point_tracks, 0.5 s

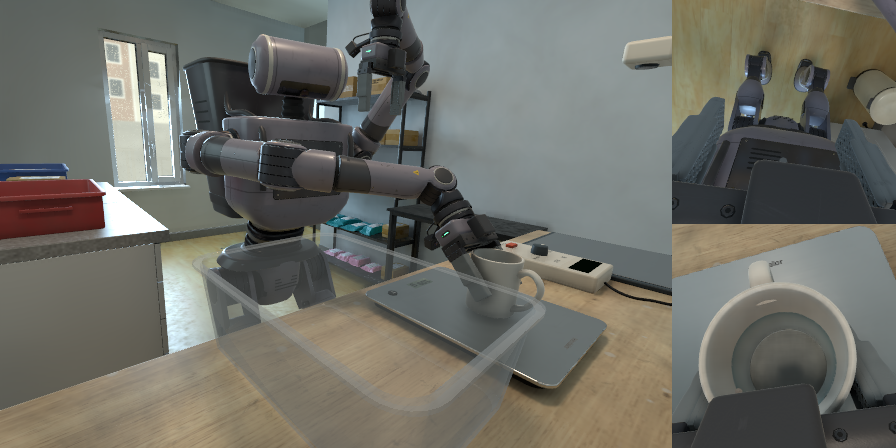R 266 103 565, 37 84 -39, -82 9 -56, 82. L 100 -260 761, -4 97 23, -76 12 -63, 94. Camera 292, 4 -97 -23
0: (458.4, 224.2, 0.612)
1: (511.4, 279.5, 0.593)
2: (477.3, 291.6, 0.536)
10: (383.7, 48.5, 0.734)
11: (361.4, 104.3, 0.725)
12: (396.1, 109.4, 0.798)

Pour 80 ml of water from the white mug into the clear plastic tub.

0: (458.4, 178.5, 0.589)
1: (512.1, 234.7, 0.567)
2: (480.3, 241.5, 0.515)
10: (383.3, 48.4, 0.734)
11: (361.1, 104.1, 0.726)
12: (395.8, 109.2, 0.798)
